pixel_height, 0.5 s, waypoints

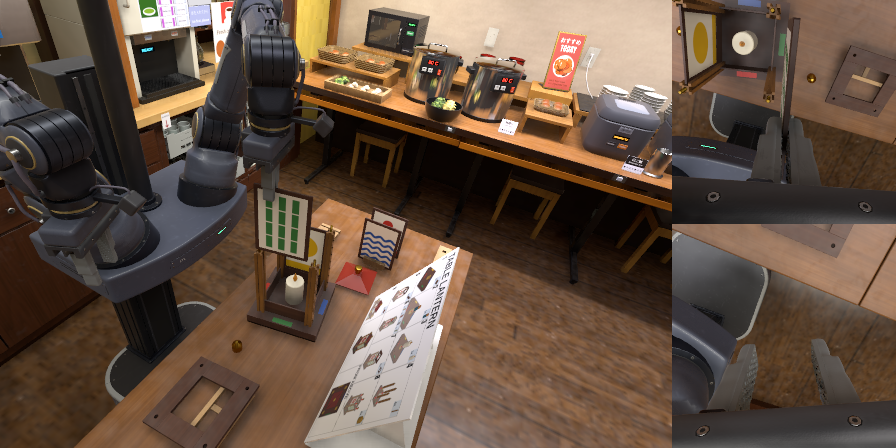R -336 460 426, 0 100 1, 0 1 -100, 42. L -78 368 553, 0 100 0, -25 0 -97, 4. Base. Camera 772, 7 61 79, 99 -11 0

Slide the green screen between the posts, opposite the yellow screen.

R100266312 L276196382500499500503 B500500500
